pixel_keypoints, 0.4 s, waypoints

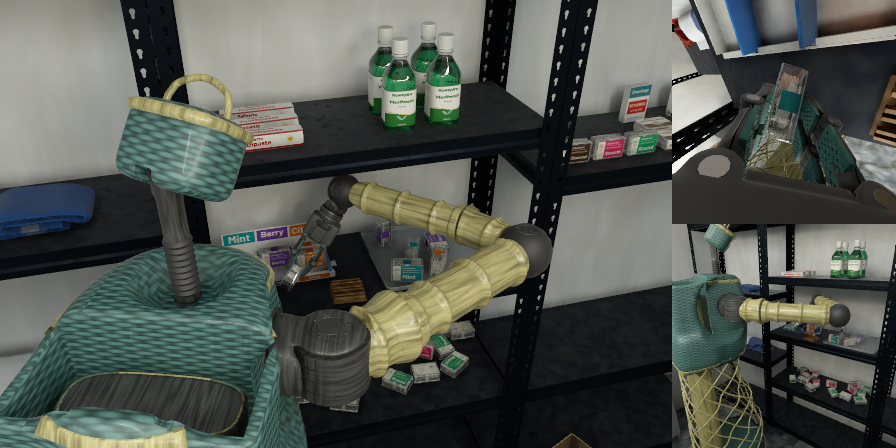R -96 107 1658, -51 82 25, 85 53 1, 32. Base. Camera 1046, -3 -85 -52

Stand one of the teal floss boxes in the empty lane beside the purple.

R492520465464557493479567497 B500500500
